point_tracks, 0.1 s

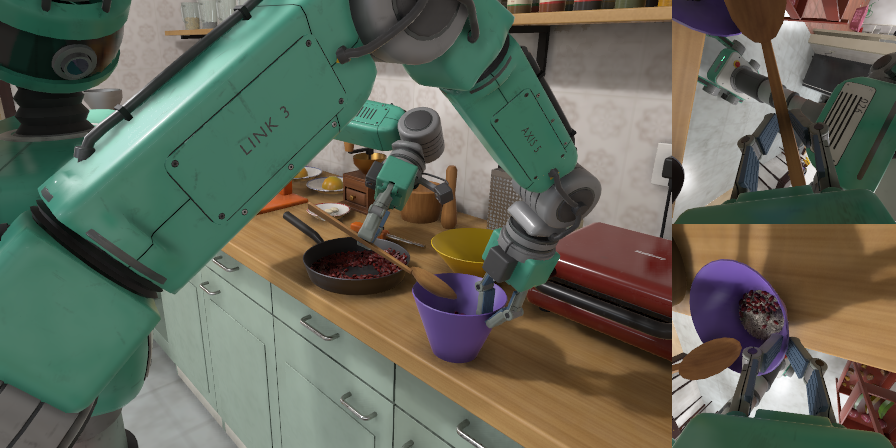R 217 127 732, -17 79 59, 50 59 -63, 7. L 48 20 807, -46 79 -40, -1 -46 -89, 16. Base. Camera 469, -2 -94 -34
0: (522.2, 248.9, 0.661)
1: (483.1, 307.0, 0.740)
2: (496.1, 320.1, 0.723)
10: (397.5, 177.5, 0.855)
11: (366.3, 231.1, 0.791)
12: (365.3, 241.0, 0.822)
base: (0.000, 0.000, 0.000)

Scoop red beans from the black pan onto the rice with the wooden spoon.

0: (522.2, 249.2, 0.661)
1: (477.5, 301.8, 0.748)
2: (502.0, 326.5, 0.716)
10: (399.1, 164.2, 0.859)
11: (368.2, 222.0, 0.809)
12: (368.0, 227.1, 0.827)
